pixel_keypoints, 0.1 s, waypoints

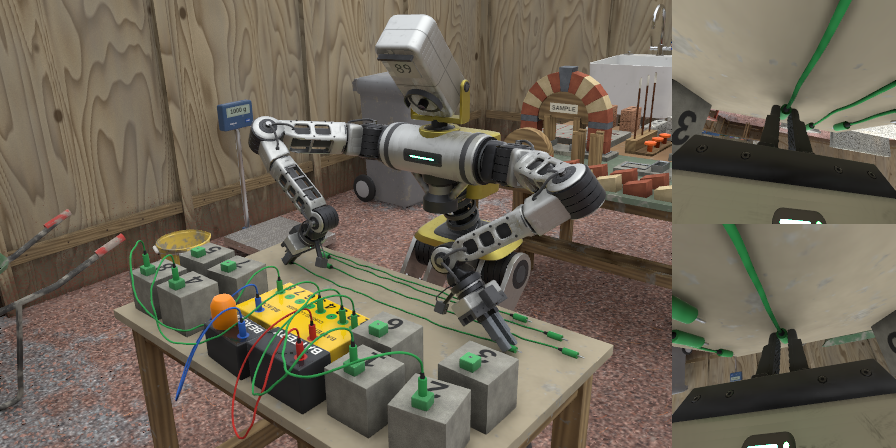R -128 95 1766, -46 51 72, -71 28 -65, 12. L 346 240 1303, 53 82 -24, 72 -28 64, 12. Base. Camera 724, -5 -93 -35

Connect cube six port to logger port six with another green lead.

R470500492454531491449534495 L636578491672651488666656494 B500500500
